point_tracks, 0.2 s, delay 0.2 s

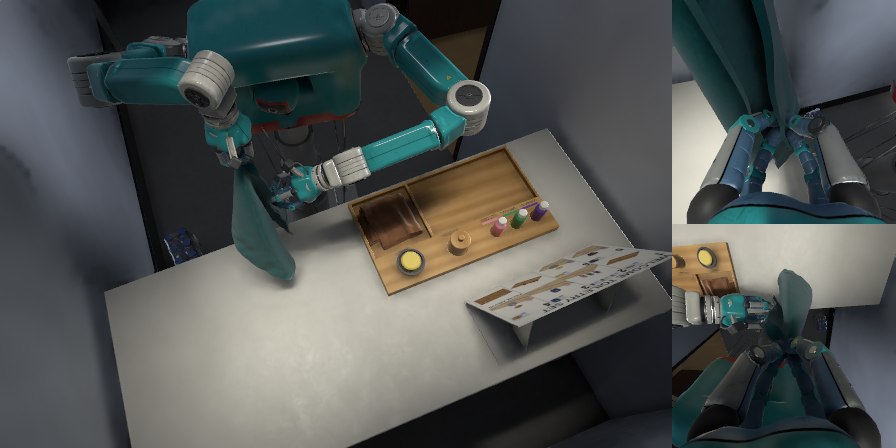R -186 -128 961, 7 44 89, -88 -39 27, 3, tips 0 -5 124, 8 0 124, 0 12 125, -8 0 124. L -146 -65 1172, -84 29 46, -43 -87 -24, 8, tips 0 10 124, 12 0 124, 0 -12 124, -14 0 123. Base. Camera 1355, -6 -44 -90
0: (222.4, 117.8, 0.854)
1: (244.3, 159.1, 0.958)
2: (234.3, 154.8, 0.964)
3: (0.000, -0.005, 0.124)
4: (0.008, 0.000, 0.124)
5: (0.000, 0.012, 0.125)
6: (-0.008, 0.000, 0.124)
10: (315.2, 179.2, 1.117)
11: (270.8, 190.3, 1.168)
12: (276.2, 201.0, 1.175)
13: (0.000, 0.010, 0.124)
14: (0.012, 0.000, 0.124)
15: (0.000, -0.012, 0.124)
16: (-0.014, 0.000, 0.123)
base: (0.000, 0.000, 0.000)

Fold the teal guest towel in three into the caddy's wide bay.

0: (222.3, 117.6, 0.854)
1: (243.5, 158.6, 0.958)
2: (235.0, 155.0, 0.964)
3: (0.000, 0.016, 0.111)
4: (-0.017, 0.000, 0.106)
5: (0.000, -0.018, 0.105)
6: (0.017, 0.000, 0.105)
10: (315.2, 179.2, 1.117)
11: (271.6, 191.9, 1.169)
12: (275.4, 199.4, 1.174)
13: (0.000, 0.007, 0.123)
14: (0.005, 0.000, 0.123)
15: (0.000, -0.001, 0.125)
16: (-0.006, 0.000, 0.123)
